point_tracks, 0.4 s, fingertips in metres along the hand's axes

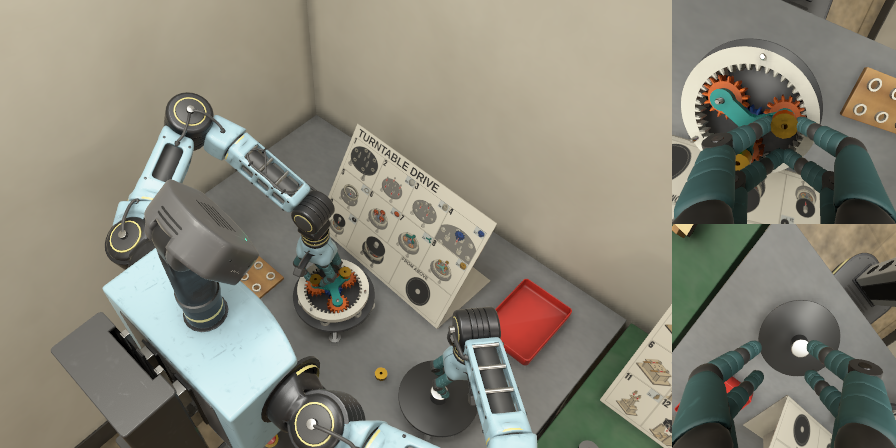R 240 307 1219, 4 61 79, -100 4 2, 46, tips 19 -31 131, 19 31 131, -19 31 131, -19 -31 131. L -38 112 1441, 4 61 79, -90 -33 30, 19, tips 19 18 130, 19 -17 131, -19 -5 126, -19 5 126. Base. Camera 1310, -4 -61 -79
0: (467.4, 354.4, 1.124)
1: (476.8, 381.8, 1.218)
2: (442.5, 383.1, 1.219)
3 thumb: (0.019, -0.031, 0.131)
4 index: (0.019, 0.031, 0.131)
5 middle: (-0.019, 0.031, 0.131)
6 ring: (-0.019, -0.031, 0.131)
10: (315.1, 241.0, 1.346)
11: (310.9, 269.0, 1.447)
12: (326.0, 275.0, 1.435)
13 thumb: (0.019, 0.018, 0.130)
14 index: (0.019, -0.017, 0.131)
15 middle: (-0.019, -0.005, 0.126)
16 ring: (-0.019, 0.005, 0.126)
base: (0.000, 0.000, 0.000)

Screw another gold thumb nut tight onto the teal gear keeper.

0: (467.3, 354.3, 1.124)
1: (476.7, 381.7, 1.218)
2: (442.4, 383.0, 1.219)
10: (319.7, 246.4, 1.337)
11: (322.6, 272.9, 1.439)
12: (322.7, 281.8, 1.424)
13 thumb: (0.018, -0.011, 0.115)
14 index: (0.019, 0.024, 0.102)
15 middle: (-0.019, 0.023, 0.106)
16 ring: (-0.019, -0.023, 0.106)
